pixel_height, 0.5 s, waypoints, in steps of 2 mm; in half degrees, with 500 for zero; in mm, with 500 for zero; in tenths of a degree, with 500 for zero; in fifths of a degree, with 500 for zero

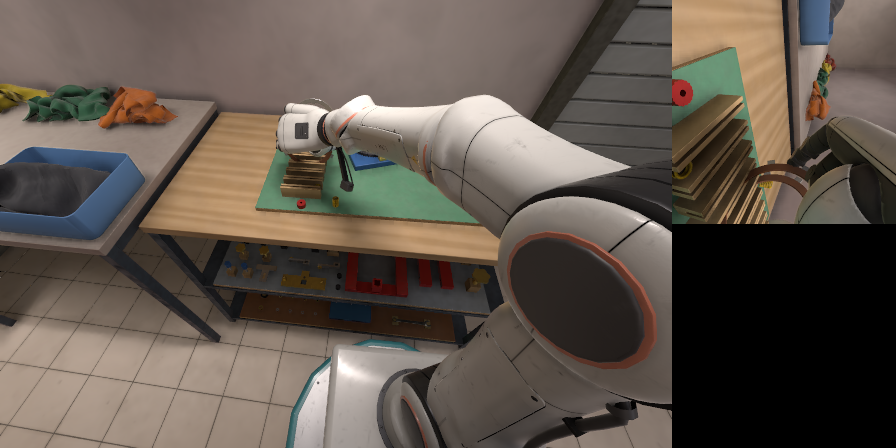R -78 442 632, 6 62 78, -100 0 8, 92, tips 21 -11 176, 21 142 178, 9 64 90, -14 60 80, -31 59 72. Base. Head 5 52. Camera 1313, 0 78 62, 100 0 0

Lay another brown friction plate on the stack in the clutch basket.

R306135449500500500485t500520503i500481503m500500500r500500500l501500500 B500500500
